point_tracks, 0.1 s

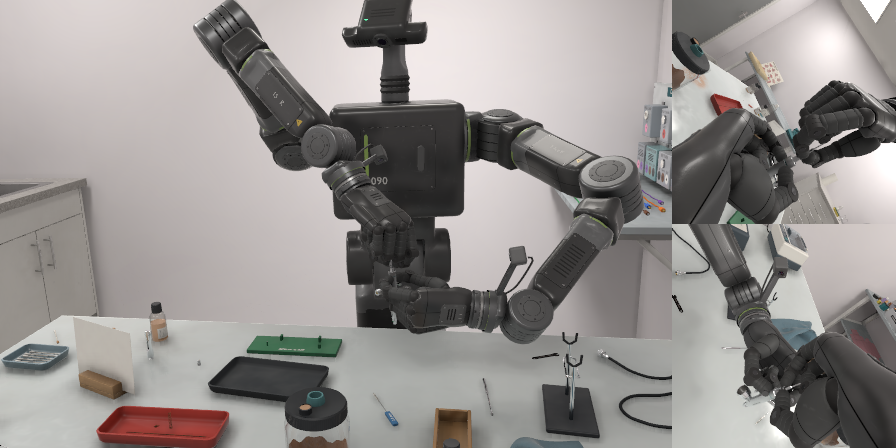R 89 73 975, 8 97 24, 71 11 -69, 0, tips 18 36 106, 19 54 108, 6 45 63, -10 42 56, -22 42 51. L 83 86 989, -71 -34 61, 70 -22 68, 0, tips 18 -36 106, 19 -55 108, 7 -45 62, -11 -43 55, -23 -42 51. Base. Camera 502, -4 -97 -24
0: (386.4, 195.0, 0.946)
1: (386.0, 267.9, 0.981)
2: (395.8, 269.9, 0.968)
3: (0.018, 0.036, 0.106)
4: (0.019, 0.054, 0.108)
5: (0.006, 0.045, 0.063)
6: (-0.010, 0.042, 0.056)
7: (-0.022, 0.042, 0.051)
10: (447.6, 308.4, 0.915)
11: (390.2, 274.8, 0.995)
12: (382.3, 278.4, 0.982)
13: (0.018, -0.036, 0.106)
14: (0.019, -0.055, 0.108)
15: (0.007, -0.045, 0.062)
16: (-0.011, -0.043, 0.055)
17: (-0.023, -0.042, 0.051)
base: (0.000, 0.000, 0.000)

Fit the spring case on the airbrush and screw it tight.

0: (386.5, 194.7, 0.947)
1: (386.1, 267.5, 0.983)
2: (394.7, 270.0, 0.967)
3: (0.019, 0.042, 0.103)
4: (0.020, 0.048, 0.104)
6: (-0.011, 0.043, 0.055)
7: (-0.021, 0.041, 0.052)
10: (448.4, 308.1, 0.915)
11: (390.8, 274.6, 0.996)
12: (382.9, 278.1, 0.982)
13: (0.020, -0.055, 0.095)
14: (0.024, -0.035, 0.090)
17: (-0.022, -0.042, 0.050)
